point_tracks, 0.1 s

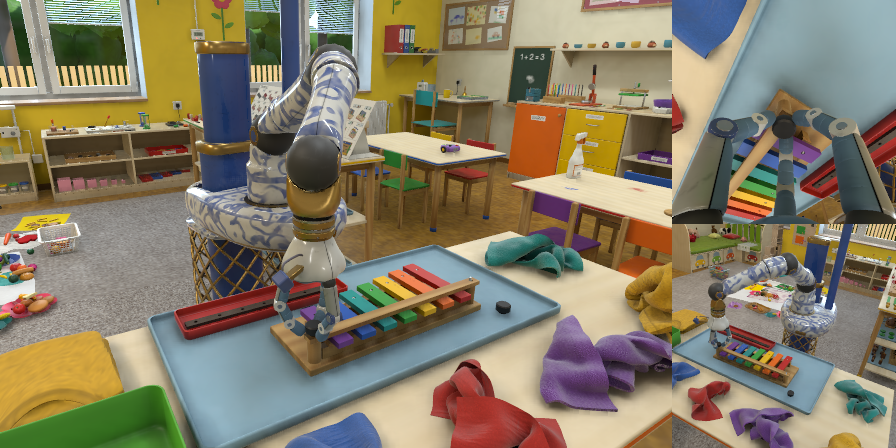R -33 155 707, -1 94 34, -59 -28 76, 24, tips 0 -20 146, 18 10 146, -16 13 146. Base. Camera 466, 1 -94 -34
0: (312.9, 252.2, 0.666)
1: (321.2, 331.6, 0.690)
2: (305.1, 318.6, 0.724)
3: (0.000, -0.020, 0.146)
4: (0.018, 0.010, 0.146)
5: (-0.016, 0.013, 0.146)
base: (0.000, 0.000, 0.000)

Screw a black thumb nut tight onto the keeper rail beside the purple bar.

0: (313.0, 252.4, 0.666)
1: (315.1, 330.3, 0.693)
2: (310.9, 320.0, 0.720)
3: (0.000, -0.015, 0.144)
4: (0.012, 0.007, 0.144)
5: (-0.012, 0.005, 0.143)
